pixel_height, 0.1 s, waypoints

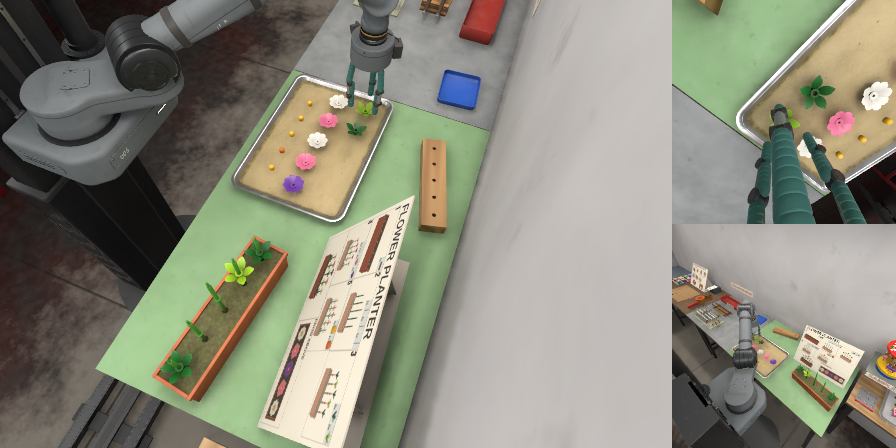R 104 820 828, 1 100 0, -39 1 -92, 63. Base. Camera 871, 3 88 48, 100 -3 0

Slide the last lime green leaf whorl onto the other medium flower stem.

R364105031500500500500 B500500500
